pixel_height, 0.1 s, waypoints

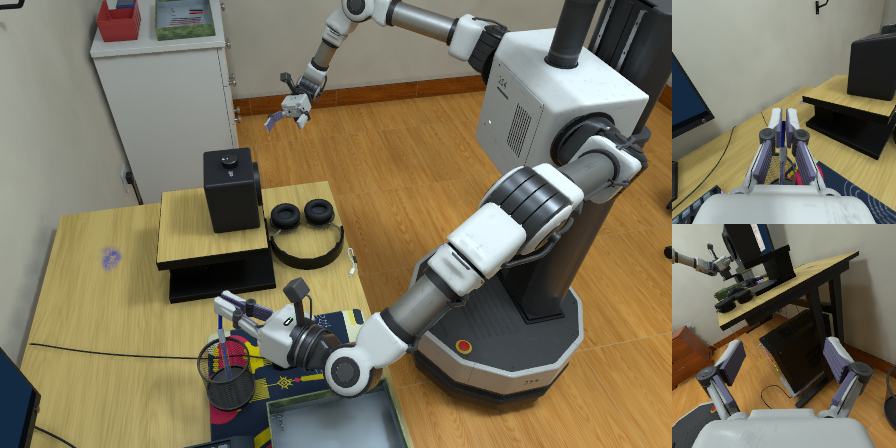R -146 789 1218, -31 7 -95, -90 30 31, 96. L -160 610 455, -87 1 49, 48 24 84, 5. Camera 798, 1 69 72, 100 -1 0

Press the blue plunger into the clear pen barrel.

R282126009500500500500 L226304187500500500495
